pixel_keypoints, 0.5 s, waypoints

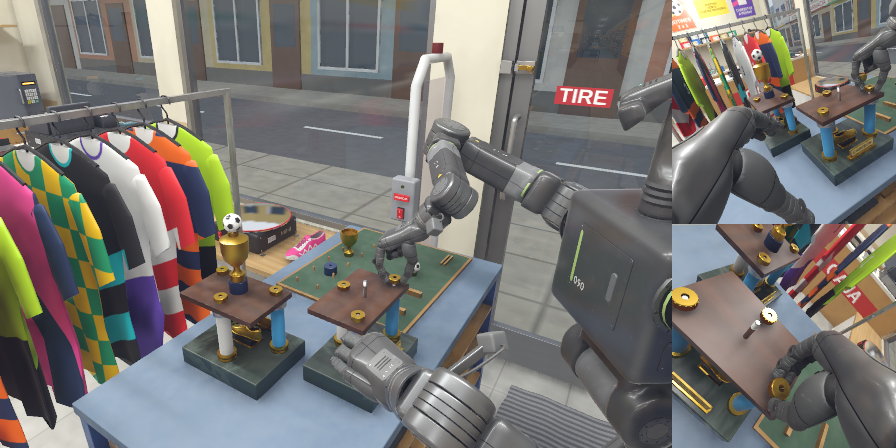R 126 115 981, 0 91 41, -94 -15 32, 21, tips 14 26 124, 24 61 126, 7 63 126, -10 43 56, -22 41 51. L 70 219 664, 8 52 85, 66 61 -44, 96, tips 15 12 123, 21 -106 124, 4 -106 125, -13 -107 122, -28 -104 102. Base. Camera 1606, 0 -91 -40

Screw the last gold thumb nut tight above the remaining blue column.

R551504495562583492535575498t501490499i500511500m500510500r500498504l500499503 L548684500576767500521678500 B500500500
